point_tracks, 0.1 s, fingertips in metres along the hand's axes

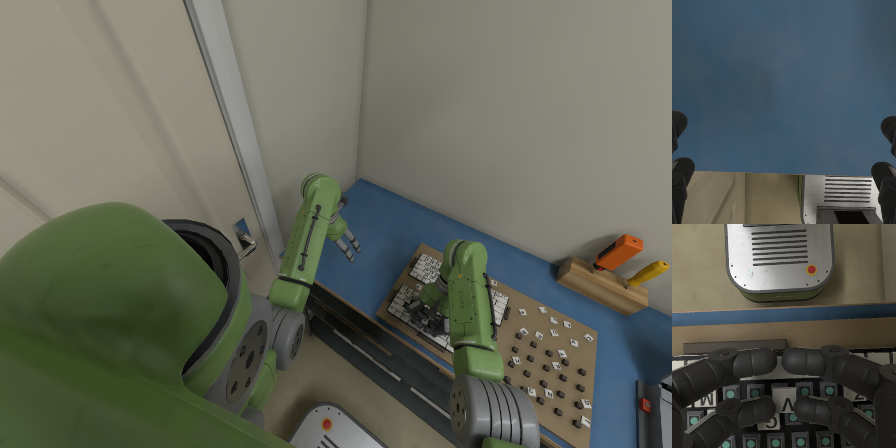R 245 286 737, -22 83 51, -80 -46 40, 2, tips 18 -11 129, 18 7 129, -18 14 131, -18 -14 132. L -5 57 805, 12 51 85, 81 44 -38, 126, tips 18 74 147, 18 -74 147, -18 -74 147, -18 74 147. Base. Camera 779, 0 -66 -76
0: (440.1, 295.2, 0.676)
1: (425.7, 326.9, 0.733)
2: (418.4, 322.1, 0.742)
3 thumb: (0.018, -0.011, 0.129)
4 index: (0.018, 0.007, 0.129)
5 middle: (-0.018, 0.014, 0.131)
6 ring: (-0.018, -0.014, 0.132)
10: (327.7, 221.2, 0.703)
11: (353.3, 252.9, 0.777)
12: (314.7, 230.8, 0.833)
13 thumb: (0.018, 0.074, 0.147)
14 index: (0.018, -0.074, 0.147)
15 middle: (-0.018, -0.074, 0.147)
16 ring: (-0.018, 0.074, 0.147)
base: (0.000, 0.000, 0.000)

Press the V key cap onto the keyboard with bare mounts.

0: (440.4, 295.6, 0.676)
1: (425.6, 327.0, 0.734)
2: (419.0, 322.6, 0.741)
3 thumb: (0.018, -0.009, 0.127)
4 index: (0.018, 0.004, 0.126)
5 middle: (-0.018, 0.004, 0.125)
6 ring: (-0.018, -0.004, 0.126)
10: (327.7, 221.1, 0.703)
11: (353.3, 252.9, 0.777)
12: (314.6, 230.8, 0.833)
